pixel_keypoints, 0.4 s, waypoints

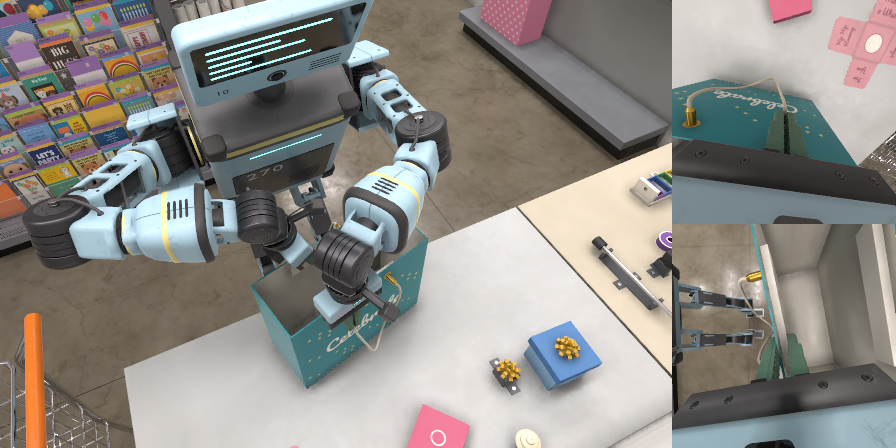R -57 64 938, 35 36 86, 61 60 -51, 13. L 28 180 848, 8 62 78, -79 51 -33, 4. Base. Camera 1043, -5 -61 -79

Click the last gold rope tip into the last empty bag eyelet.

R447518496470544493476553500 L515600493513651497521643495 B500500500
